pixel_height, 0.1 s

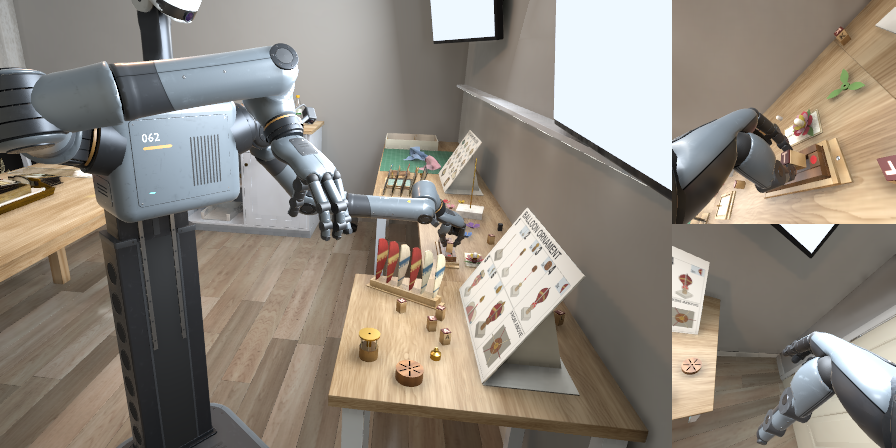R -27 250 718, 0 100 0, 69 0 -72, 96, tips 17 -13 122, 29 106 123, 6 107 125, -18 107 121. L 388 563 1410, 4 95 31, -98 10 -19, 6, tips 17 -30 123, 25 -60 125, 6 -45 64, -14 -43 56. Base. Camera 632, 1 34 94, 100 -2 0

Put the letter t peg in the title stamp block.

L449243064501495500494t503488497i499512496m500500500r500500500 B500500500
